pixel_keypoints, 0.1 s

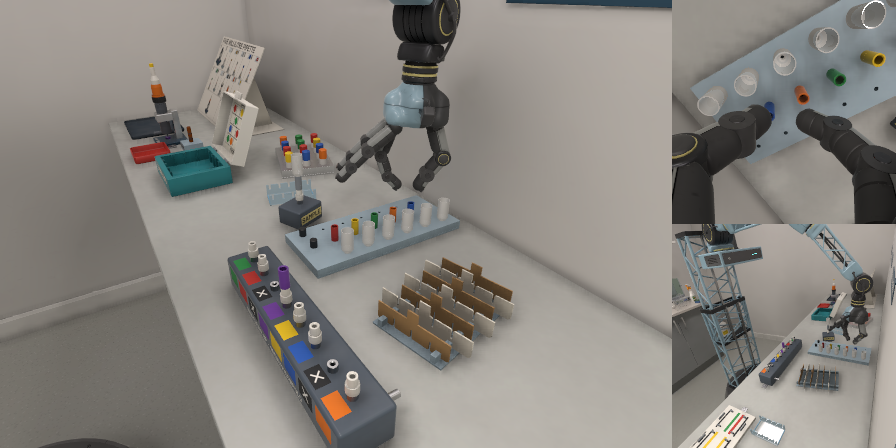R 136 -85 793, -3 90 44, -100 -4 0, 20, tips 0 -23 176, 30 125 157, 0 21 177, -30 125 157. Base. Camera 434, -2 -87 -50

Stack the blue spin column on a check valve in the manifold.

R581341528587435526563433526t500500500i500500500m500500500r500500500 B500500500
